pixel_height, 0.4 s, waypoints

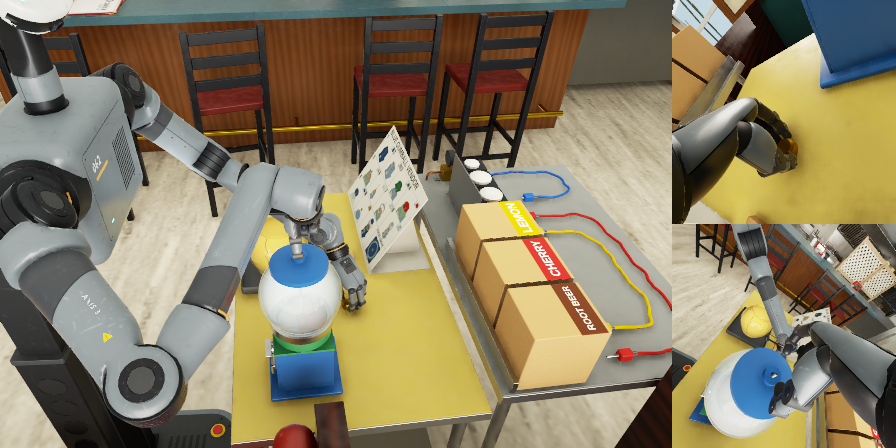R -69 665 763, 0 100 -2, 2 2 100, 27, tips 17 16 107, 27 76 109, 6 44 75, -13 40 67. L 38 1059 969, 1 100 -1, -65 1 76, 23, tips 17 -26 124, 25 -66 125, 6 -66 125, -13 -40 67. Base. Camera 1077, 0 63 78, 100 -1 0

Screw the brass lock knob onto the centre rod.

R297233437500500500499t500500500i500500500m500500500r500500500 L346301018500500500482t504467486i499516494m500515493r500500496 B500500500
